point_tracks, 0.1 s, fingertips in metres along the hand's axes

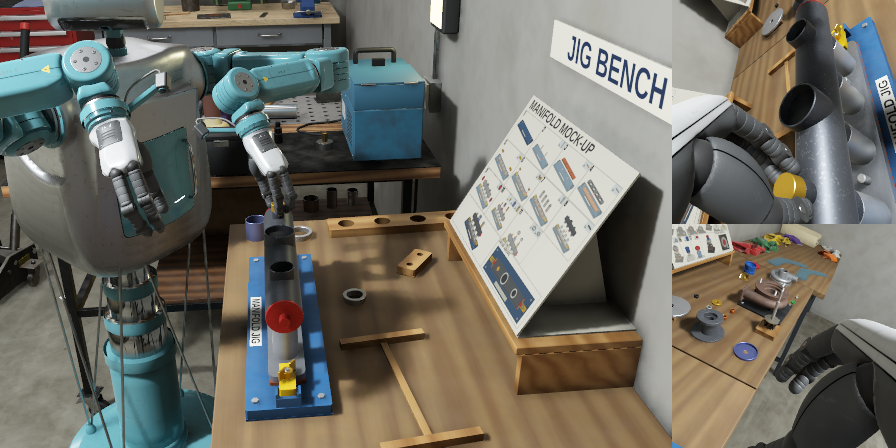R -242 -13 953, 38 85 37, 9 36 -93, 61, tips 15 9 125, 22 85 126, 4 85 125. L -112 -35 1307, 12 86 49, -58 -34 74, 21, tips 14 -29 124, 21 -64 126, 4 -66 125. Base. Camera 713, -1 -90 -43
0: (112.0, 133.7, 0.909)
1: (160.2, 203.2, 0.991)
2: (151.5, 224.0, 0.915)
3 thumb: (0.015, 0.009, 0.125)
4 index: (0.022, 0.085, 0.126)
5 middle: (0.004, 0.085, 0.125)
10: (263.2, 144.5, 1.249)
11: (268.6, 200.5, 1.322)
12: (280.1, 207.6, 1.292)
13 thumb: (0.014, -0.029, 0.124)
14 index: (0.021, -0.064, 0.126)
15 middle: (0.004, -0.066, 0.125)
base: (0.000, 0.000, 0.000)

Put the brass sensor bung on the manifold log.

0: (135.2, 129.5, 0.949)
1: (175.4, 196.6, 1.034)
2: (178.3, 213.9, 0.959)
3 thumb: (0.015, 0.008, 0.125)
4 index: (0.022, 0.085, 0.125)
10: (263.3, 144.3, 1.249)
11: (267.2, 199.3, 1.327)
12: (281.8, 208.3, 1.287)
13 thumb: (0.014, -0.022, 0.124)
14 index: (0.021, -0.072, 0.126)
15 middle: (0.004, -0.072, 0.125)
